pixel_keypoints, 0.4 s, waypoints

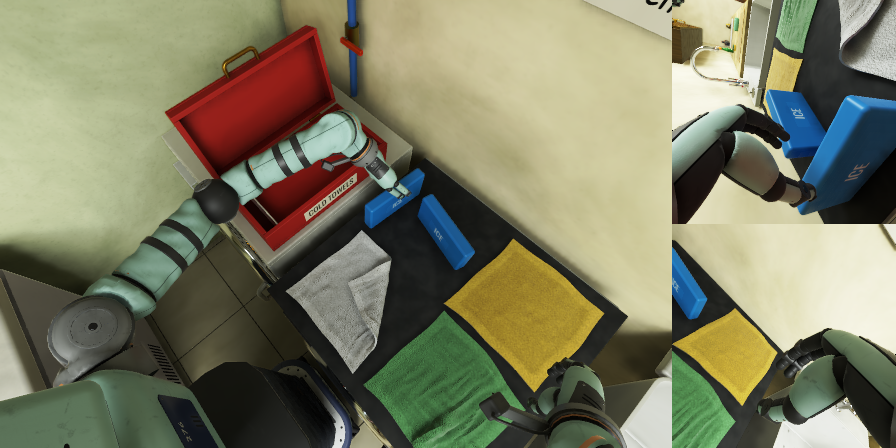R 283 221 462, 6 43 90, 75 -61 24, 38, tips 13 14 104, 18 65 105, 4 65 105. L 136 -94 813, 45 10 89, -61 -70 38, 54, tips 13 -6 105, 18 -72 106, 4 -73 105. Base. Camera 1693, -7 -43 -90

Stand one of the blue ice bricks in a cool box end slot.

R764743500693769499721719501t500500500i500500500m500500500 L543423530549424527571456525t500500500i500500500m500500500 B500500500
